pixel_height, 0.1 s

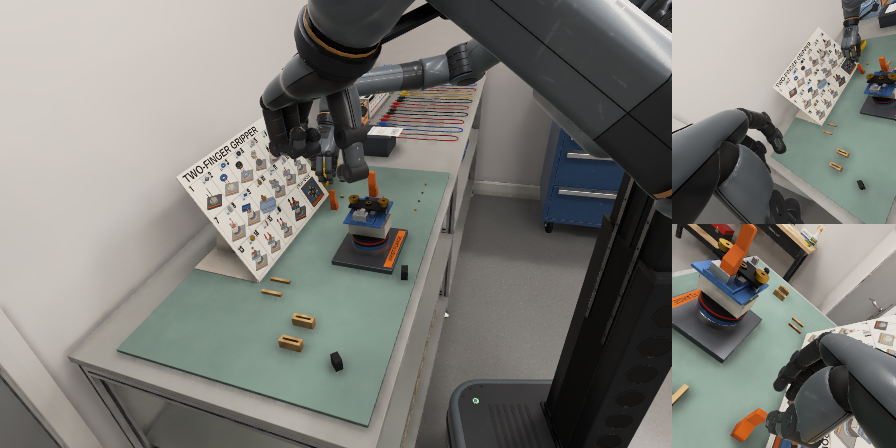R -65 537 1050, -1 100 -4, -34 -5 -94, 22, tips 17 28 123, 25 66 125, 6 66 125, -13 40 67. L -31 197 400, 0 100 0, 65 0 -76, 32, tips 17 -13 109, 27 -79 110, 6 -44 75, -13 -40 67. Base. Camera 660, -5 55 83, 100 9 0

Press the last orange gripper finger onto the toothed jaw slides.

R329174124501500500501t500501500i500499500m500500500r500501499 L323169463500500500501t500501500i500500500m500500500r500500500 B500500500
